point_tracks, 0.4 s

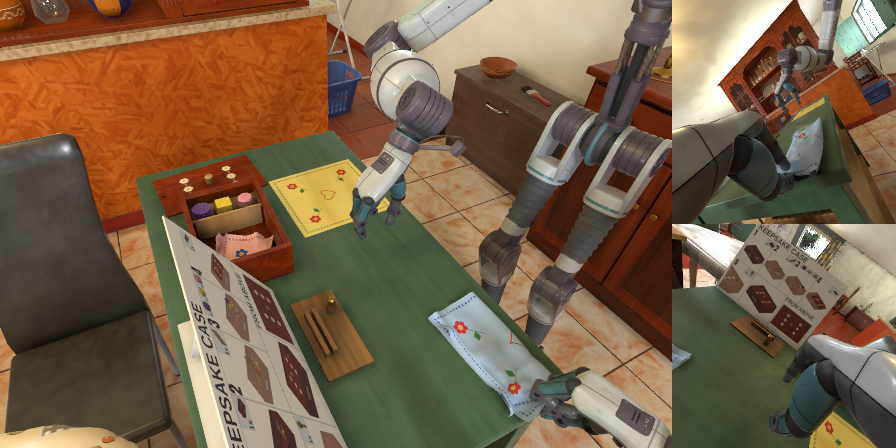R 85 2 895, 0 75 66, -83 38 -42, 33, tips 21 21 153, 22 94 155, 9 54 93. L 334 288 683, -39 36 85, 60 80 -7, 0, tips 22 -42 153, 25 -69 155, 9 -54 92. Base. Camera 695, 0 -74 -67
0: (379.0, 177.2, 0.815)
1: (384.9, 219.1, 0.906)
2: (365.2, 228.6, 0.884)
3: (0.021, 0.021, 0.153)
4: (0.022, 0.094, 0.155)
5: (0.009, 0.054, 0.093)
10: (613.2, 401.5, 0.581)
11: (546.7, 407.1, 0.682)
12: (538.8, 396.9, 0.683)
13: (0.022, -0.042, 0.153)
14: (0.025, -0.069, 0.155)
15: (0.009, -0.054, 0.092)
base: (0.000, 0.000, 0.000)

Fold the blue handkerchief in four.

0: (378.9, 177.2, 0.815)
1: (384.9, 219.1, 0.906)
2: (365.1, 228.6, 0.884)
4: (0.021, 0.094, 0.155)
10: (609.5, 392.8, 0.582)
11: (546.6, 403.5, 0.681)
12: (538.2, 393.3, 0.683)
13: (0.021, -0.045, 0.153)
14: (0.025, -0.062, 0.154)
